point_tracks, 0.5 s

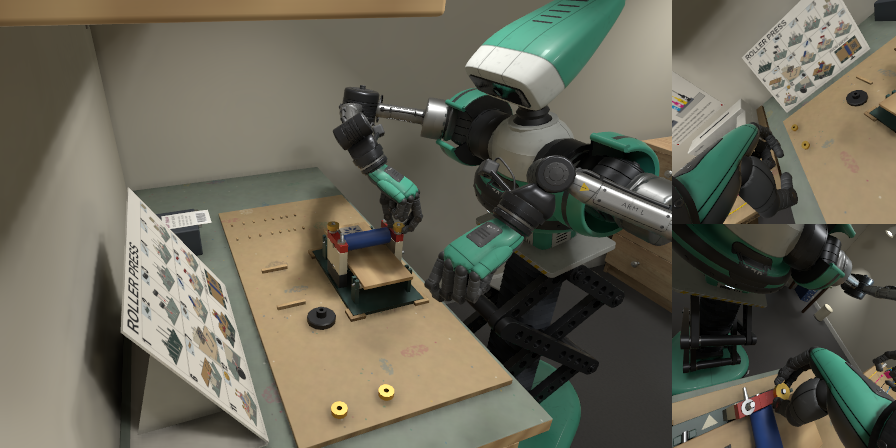R 134 0 991, 0 88 48, 91 20 -36, 16, tips 14 31 124, 24 60 125, 7 64 126, -10 42 56, -22 42 51. L 184 114 697, -2 88 47, 93 -16 32, 12, tips 17 -28 107, 17 -66 108, 7 -43 74, -10 -40 66, -21 -39 59. Base. Camera 1415, 1 -88 -47
0: (401.7, 171.0, 0.933)
1: (389.7, 221.2, 0.998)
2: (405.5, 224.6, 0.985)
3: (0.014, 0.031, 0.124)
4: (0.024, 0.060, 0.125)
5: (0.007, 0.064, 0.126)
6: (-0.010, 0.042, 0.056)
7: (-0.022, 0.042, 0.051)
10: (469.2, 229.3, 0.641)
11: (465.9, 296.5, 0.703)
12: (447.8, 301.0, 0.692)
13: (0.017, -0.028, 0.107)
14: (0.017, -0.066, 0.108)
15: (0.007, -0.043, 0.074)
16: (-0.010, -0.040, 0.066)
17: (-0.021, -0.039, 0.059)
base: (0.000, 0.000, 0.000)

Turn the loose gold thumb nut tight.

0: (402.2, 171.4, 0.933)
1: (395.2, 221.3, 0.999)
2: (400.5, 225.4, 0.983)
3: (0.019, 0.064, 0.110)
4: (0.021, 0.046, 0.119)
5: (0.005, 0.046, 0.118)
6: (-0.011, 0.044, 0.055)
7: (-0.021, 0.042, 0.051)
10: (469.0, 229.7, 0.640)
11: (465.9, 296.9, 0.702)
12: (447.5, 301.4, 0.692)
16: (-0.010, -0.040, 0.065)
17: (-0.020, -0.039, 0.059)
